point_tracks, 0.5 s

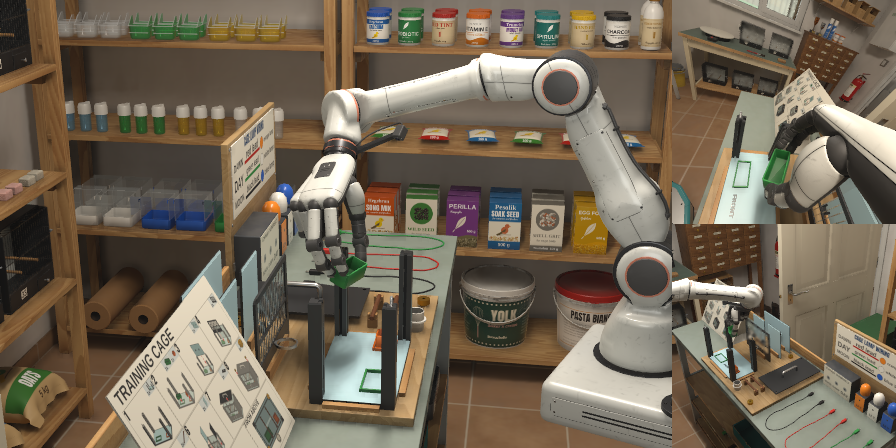R 21 65 1813, 20 97 12, -52 21 -83, 65, tips 21 21 177, 34 106 178, 9 109 178, -14 58 88, -30 57 80. Base. Camera 889, -1 -95 -32
0: (333.2, 193.7, 1.799)
1: (358.2, 253.4, 1.849)
2: (334.2, 264.6, 1.778)
3: (0.021, 0.021, 0.177)
4: (0.034, 0.106, 0.178)
5: (0.009, 0.109, 0.178)
6: (-0.014, 0.058, 0.088)
7: (-0.030, 0.057, 0.080)
base: (0.000, 0.000, 0.000)

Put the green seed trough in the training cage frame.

0: (349.0, 260.1, 1.762)
1: (372.1, 317.6, 1.814)
2: (364.9, 330.3, 1.749)
3: (0.021, 0.025, 0.177)
4: (0.034, 0.105, 0.178)
5: (0.009, 0.106, 0.177)
7: (-0.030, 0.057, 0.081)
